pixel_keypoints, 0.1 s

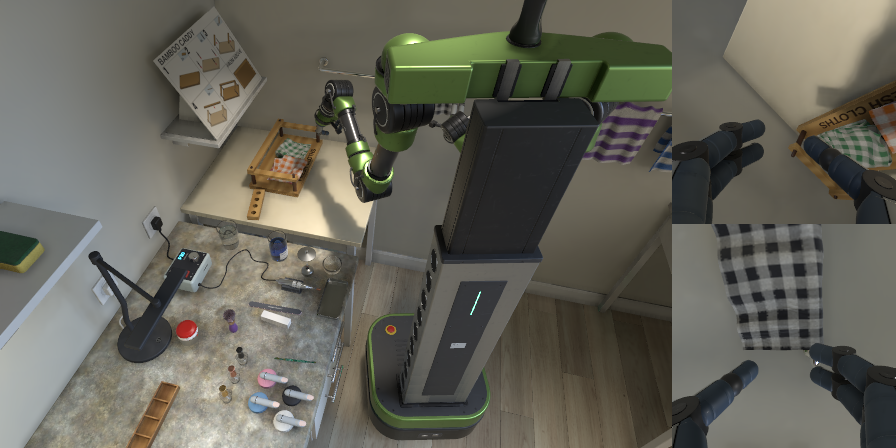R 427 -396 1594, 24 -66 71, 2 -73 -68, 45, tips 0 -32 145, 12 31 147, -12 30 147. L -13 -362 1710, 17 19 97, -85 52 4, 34, tips 0 26 145, 12 -25 147, -12 -25 147. Base. Camera 1219, 0 -68 -73

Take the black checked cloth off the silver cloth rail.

R617356499616344501621315496t500500500i500499500m500500500 L498341487496363490510346487t500501500i500500500m500500500 B500500500
